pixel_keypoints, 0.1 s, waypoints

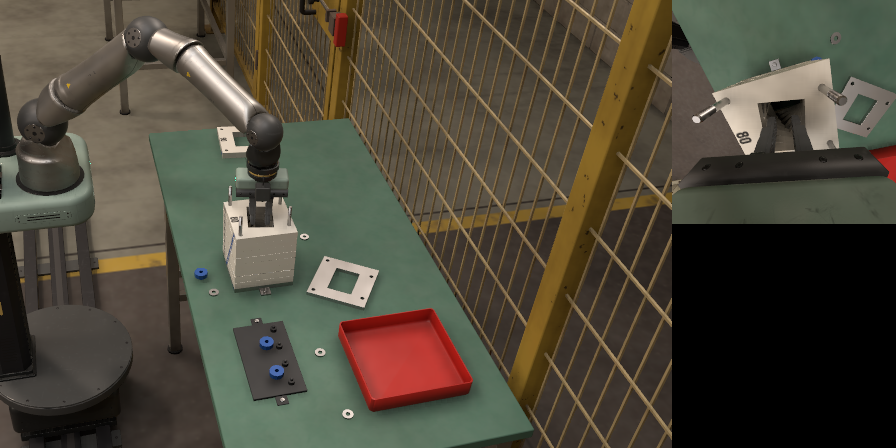R -169 -13 1841, -10 79 61, 99 0 16, 21. Base. Camera 1281, 10 -79 -61

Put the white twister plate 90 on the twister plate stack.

R426411493414478494433479494 B500499500
